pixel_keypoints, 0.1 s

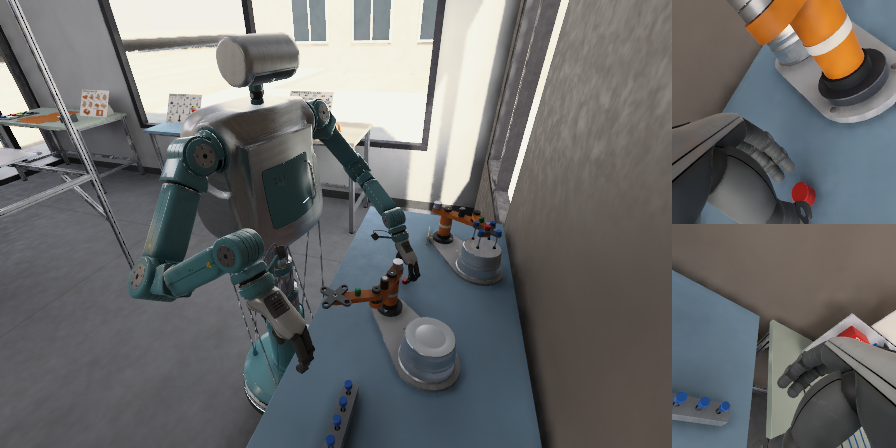R -85 245 632, 3 85 52, 70 36 -62, 59, tips 15 10 124, 21 84 125, 4 84 126. L 260 194 1223, 3 85 53, -52 -44 73, 33, tips 15 -23 124, 21 -71 125, 4 -71 125. Base. Camera 852, -3 -85 -53

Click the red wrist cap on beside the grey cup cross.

R449620501443668503469706498t500499500i500500500m500500500 L570542506564575502571584509t500497500i500505500m500505500 B500500500
